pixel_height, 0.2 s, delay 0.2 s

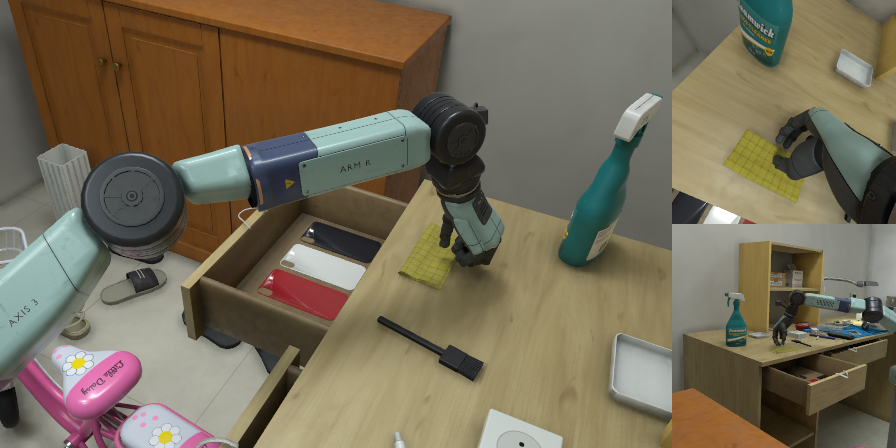R 220 556 678, -21 91 35, 85 34 -39, 17, tips 15 31 124, 24 63 125, 7 63 125, -10 41 64, -21 39 58. Camera 720, 4 61 79, 100 -6 0

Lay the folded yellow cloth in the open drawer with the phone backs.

R458243174499464490506t500496500i500503500m500504500r500499501l500500501
